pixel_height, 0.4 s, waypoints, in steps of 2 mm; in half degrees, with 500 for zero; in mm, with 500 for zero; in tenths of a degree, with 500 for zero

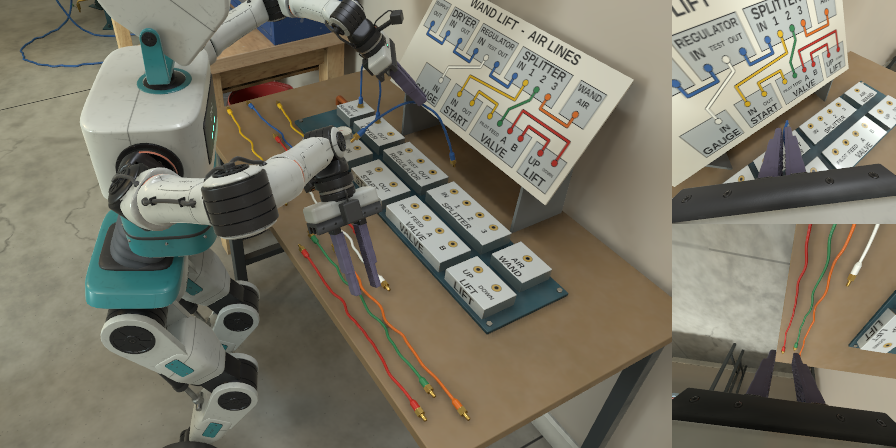R 55 815 751, 28 82 -49, 87 0 49, 30. L 200 733 1268, 67 74 -1, -2 0 -100, 5. Base. Camera 1783, 0 67 75, 100 0 0

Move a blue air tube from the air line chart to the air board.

R363283484 L364114528503555514495 B500500500
